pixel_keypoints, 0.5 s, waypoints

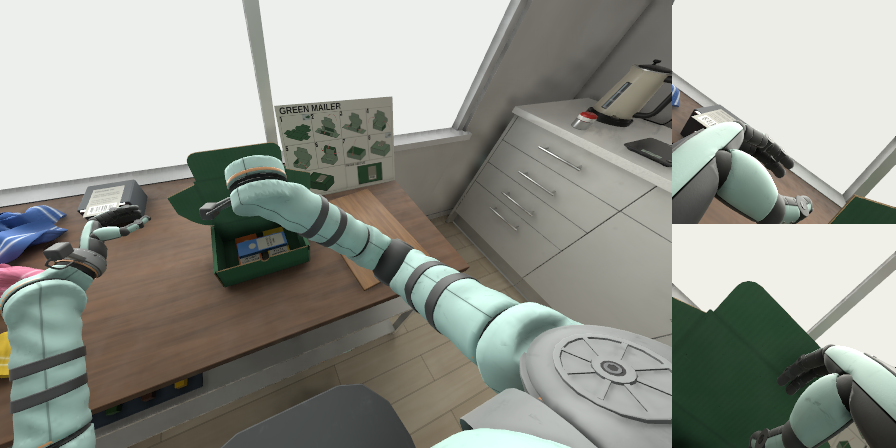R -177 -76 486, -22 34 92, -25 -93 28, 50, tips 12 8 105, 18 70 106, 3 71 105. L -431 -20 489, 56 -50 67, 82 47 -33, 30, tips 13 -18 104, 17 -61 105, 3 -61 105. Base. Head -22 39. Camera 1314, 7 -66 -75

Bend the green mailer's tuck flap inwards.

R398316446411405469406356460t500500500i500500500m500500500 L229531500308492503298478498t500500500i500500499m500499500 B500500500
